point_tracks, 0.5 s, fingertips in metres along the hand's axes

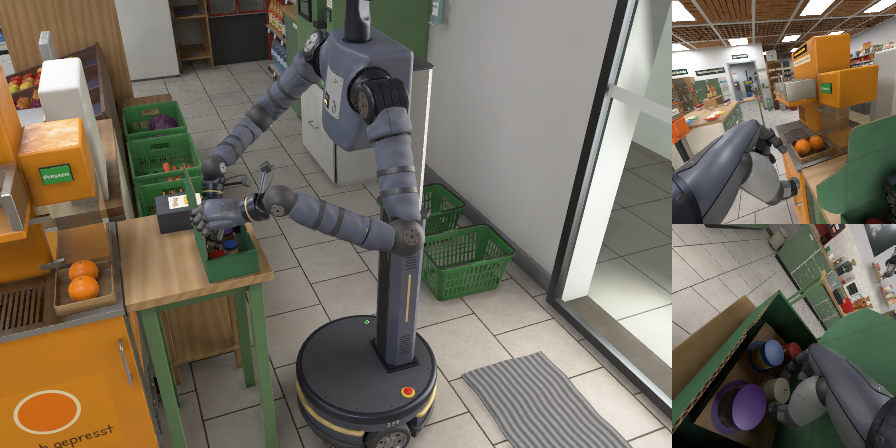R -363 57 1723, -24 86 46, 30 51 -80, 25, tips 15 18 124, 16 70 125, 7 45 62, -10 43 56, -22 42 51. L -317 0 1412, -51 43 74, 85 17 49, 25, tips 15 -19 124, 16 -74 125, 6 -44 74, -10 -40 66, -21 -39 60. Base. Camera 1017, -1 -84 -54
0: (218.6, 207.2, 1.669)
1: (211.5, 238.3, 1.741)
2: (213.5, 246.4, 1.706)
3 thumb: (0.015, 0.018, 0.124)
4 index: (0.016, 0.070, 0.125)
5 middle: (0.007, 0.045, 0.062)
6 ring: (-0.010, 0.043, 0.056)
7 little: (-0.022, 0.042, 0.051)
10: (222.8, 200.4, 1.323)
11: (213.3, 224.6, 1.423)
12: (195.6, 221.4, 1.401)
13 thumb: (0.015, -0.019, 0.124)
14 index: (0.016, -0.074, 0.125)
15 middle: (0.006, -0.044, 0.074)
16 ring: (-0.010, -0.040, 0.066)
17 little: (-0.021, -0.039, 0.060)
base: (0.000, 0.000, 0.000)

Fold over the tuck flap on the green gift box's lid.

0: (217.1, 192.7, 1.650)
1: (210.4, 224.4, 1.726)
2: (212.4, 233.8, 1.681)
3 thumb: (0.015, 0.013, 0.124)
4 index: (0.015, 0.080, 0.125)
5 middle: (0.007, 0.044, 0.073)
6 ring: (-0.010, 0.041, 0.063)
7 little: (-0.021, 0.040, 0.056)
10: (220.2, 165.6, 1.416)
11: (206.4, 193.6, 1.506)
12: (188.2, 188.0, 1.477)
13 thumb: (0.015, -0.015, 0.124)
14 index: (0.015, -0.078, 0.125)
15 middle: (0.006, -0.044, 0.075)
16 ring: (-0.010, -0.041, 0.066)
17 little: (-0.020, -0.039, 0.059)
